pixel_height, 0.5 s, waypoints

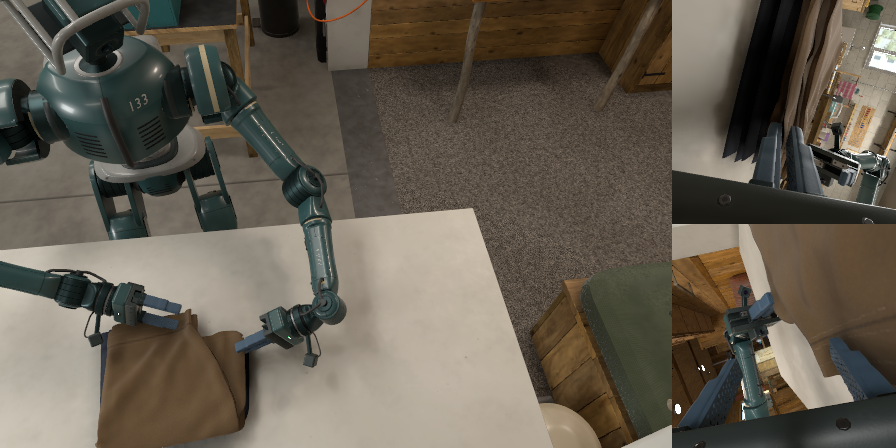R -349 995 461, 94 32 -13, -32 95 5, 83. L -199 1033 407, -90 35 -28, -33 -94 -11, 7. Base. Camera 1086, 0 82 58, 100 0 0

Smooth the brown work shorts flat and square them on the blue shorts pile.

R173316088500500499501 L239345064500501500523 B500500500
